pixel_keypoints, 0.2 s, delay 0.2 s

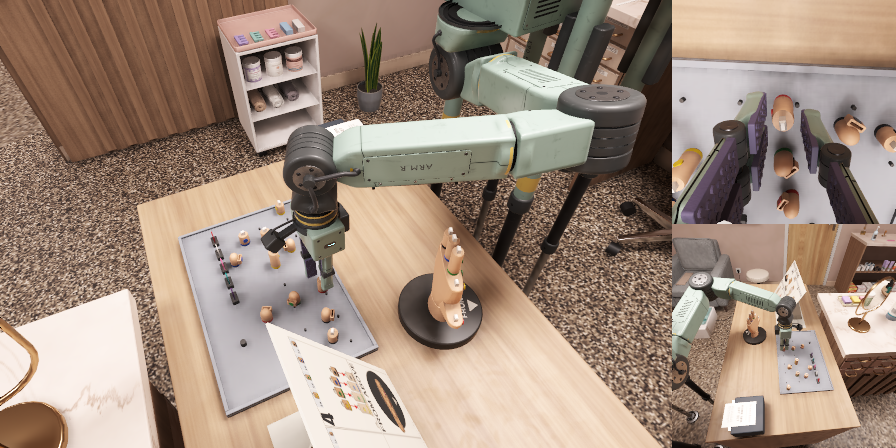R -24 84 738, 3 67 74, 45 65 -61, 25. Base. Camera 658, -3 -67 -74

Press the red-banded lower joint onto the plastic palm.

R482515523481568520491596520 B500500500
